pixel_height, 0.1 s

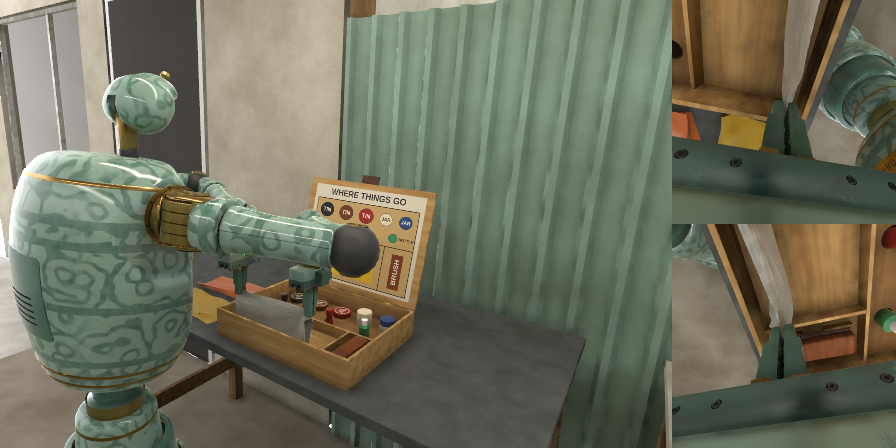R -47 465 1005, -1 100 -1, 58 1 81, 3. L -245 467 1133, -1 100 0, -58 0 -81, 3. Base. Camera 599, 1 23 97, 100 -4 0

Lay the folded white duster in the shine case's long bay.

R313312123498500501502 L244291121498500500497
